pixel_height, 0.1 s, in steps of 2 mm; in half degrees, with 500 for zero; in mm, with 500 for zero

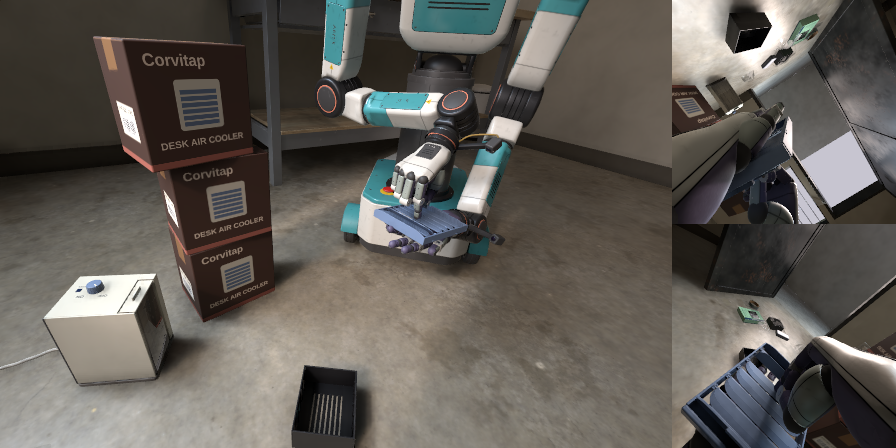R 167 274 544, -10 99 -14, -68 -17 -72, 0, tips 22 45 80, 19 45 117, 6 36 87, -8 32 78, -19 32 71. L 196 245 522, -33 -86 -40, 74 -49 45, 26, tips 55 -104 74, 27 -141 92, 5 -150 97, -19 -131 103, -40 -121 80. Camera 575, 3 49 87, 100 -5 0

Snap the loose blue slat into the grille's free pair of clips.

R414213151501500500500t500500500i500498499m500500500r500500501l500500500 L436205166501500501499t500500499i500500500m500501501r502512509l500500500
